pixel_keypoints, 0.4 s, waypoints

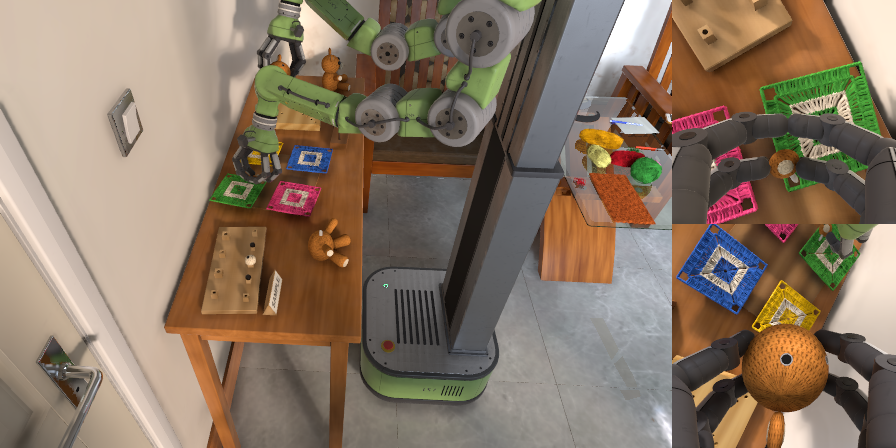R -157 -412 1304, -21 90 39, -84 4 -54, 43, tips 19 -29 145, 18 30 145, -18 31 145, -18 -30 145. L -218 -113 1240, -26 87 42, -85 -41 33, 0, tips 19 9 130, 18 -4 130, -18 -18 130, -18 17 130. Base. Camera 1643, 2 -72 -70

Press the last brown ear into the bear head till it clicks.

R450207500451277497435273503t498542480i502442464m501441453r502558457 L438382491412440471416445467t500498499i500503499m500501500r500498499 B500500500
